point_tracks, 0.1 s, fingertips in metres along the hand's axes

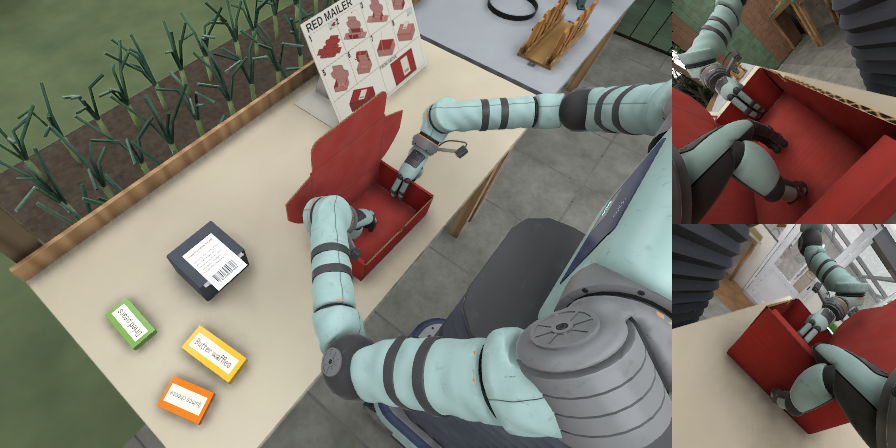R 166 -78 1016, -14 63 76, -66 51 -55, 8, tips 13 33 102, 18 53 105, 4 54 104. L 54 29 951, -3 53 84, -69 60 -40, 52, tips 12 -12 104, 18 -75 105, 3 -77 105. Base. Camera 829, 3 -54 -84
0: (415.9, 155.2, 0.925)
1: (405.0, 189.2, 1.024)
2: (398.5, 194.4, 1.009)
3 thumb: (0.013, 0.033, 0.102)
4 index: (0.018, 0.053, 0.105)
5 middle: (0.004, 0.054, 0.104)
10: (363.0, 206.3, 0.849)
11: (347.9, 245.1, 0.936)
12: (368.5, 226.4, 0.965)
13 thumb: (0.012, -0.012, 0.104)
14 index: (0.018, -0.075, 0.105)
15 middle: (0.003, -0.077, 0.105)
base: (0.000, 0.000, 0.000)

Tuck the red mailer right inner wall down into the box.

0: (415.9, 154.2, 0.924)
1: (404.2, 189.3, 1.021)
2: (398.6, 193.7, 1.007)
3 thumb: (0.013, 0.034, 0.102)
4 index: (0.018, 0.051, 0.105)
5 middle: (0.004, 0.053, 0.104)
10: (360.4, 209.8, 0.858)
11: (344.9, 249.2, 0.943)
12: (367.4, 228.7, 0.975)
13 thumb: (0.013, -0.004, 0.105)
15 middle: (0.004, -0.075, 0.105)
